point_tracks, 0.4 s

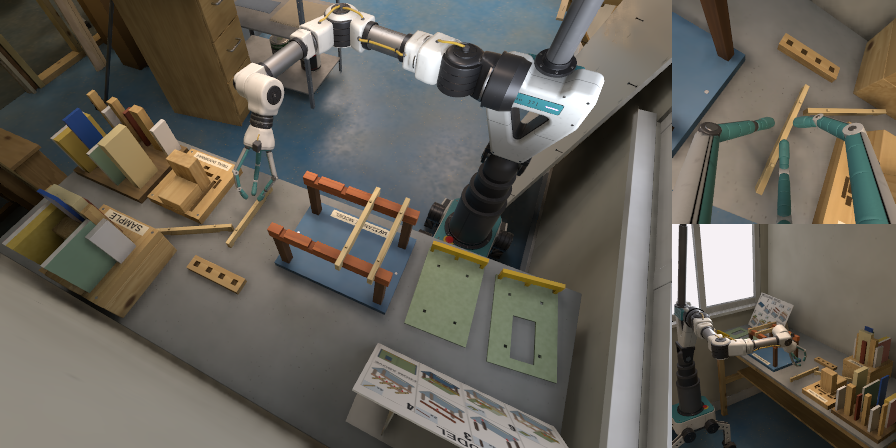R -242 -85 1030, -21 87 45, -89 -36 27, 30, tips 0 -22 200, 19 10 199, -18 11 200. Base. Camera 927, -5 -52 -85
0: (256.7, 154.5, 0.977)
1: (259.4, 196.7, 1.023)
2: (245.2, 191.0, 1.037)
3: (0.000, -0.022, 0.200)
4: (0.019, 0.010, 0.199)
5: (-0.018, 0.011, 0.200)
base: (0.000, 0.000, 0.000)

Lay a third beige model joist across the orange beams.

0: (252.6, 162.9, 1.018)
1: (254.7, 203.2, 1.063)
2: (241.0, 197.5, 1.077)
3: (0.000, -0.021, 0.200)
4: (0.018, 0.011, 0.199)
